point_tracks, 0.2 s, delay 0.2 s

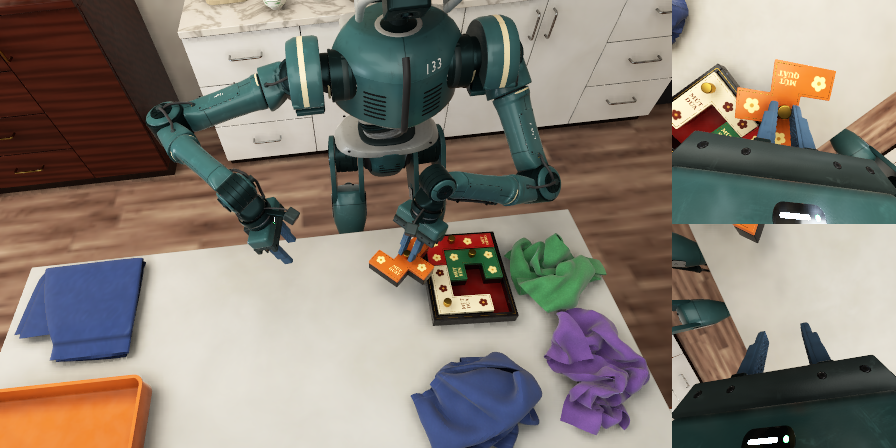R -108 55 978, 39 55 74, -7 82 -57, 46. L 171 69 1032, -19 74 64, -71 -55 43, 18. Base. Camera 1785, -6 -58 -81
0: (259.8, 217.9, 0.889)
1: (289.1, 235.3, 0.997)
2: (285.3, 260.1, 0.959)
10: (422.8, 214.0, 0.954)
11: (400.7, 247.4, 1.040)
12: (413.1, 256.6, 1.024)
base: (0.000, 0.000, 0.000)

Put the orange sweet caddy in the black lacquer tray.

0: (259.8, 217.8, 0.889)
1: (289.2, 235.2, 0.997)
2: (285.4, 260.1, 0.959)
10: (431.0, 214.0, 0.952)
11: (416.4, 254.5, 1.025)
12: (428.4, 256.8, 1.020)
